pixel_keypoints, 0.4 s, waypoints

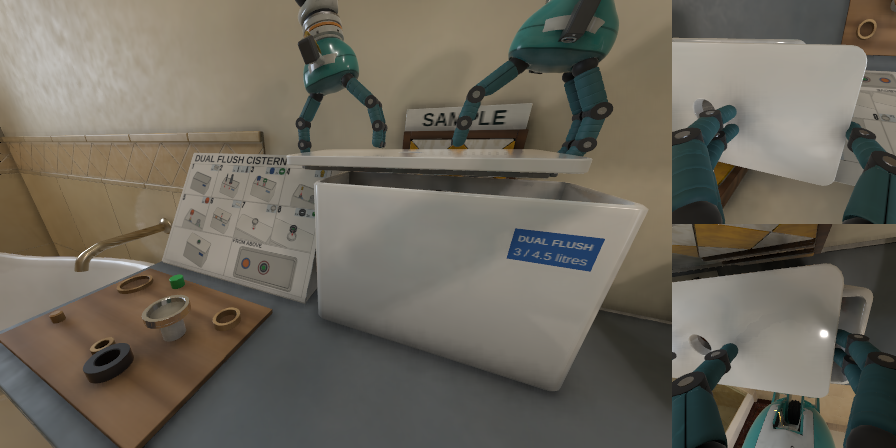R 227 -103 294, -21 91 37, 89 34 -31, 104, tips 0 -61 145, 12 60 146, -12 60 147. L 12 -130 375, 19 96 21, -90 8 43, 116, tips 0 74 142, 12 -60 147, -12 -60 147. Base. Head 23 20. Camera 1074, 0 -94 -34

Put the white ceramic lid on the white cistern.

R772201396655366396762401404t500499500i500466500m500463499 L529255405505399399585369391t500451502i500500500m500501500 B500500500 E503500
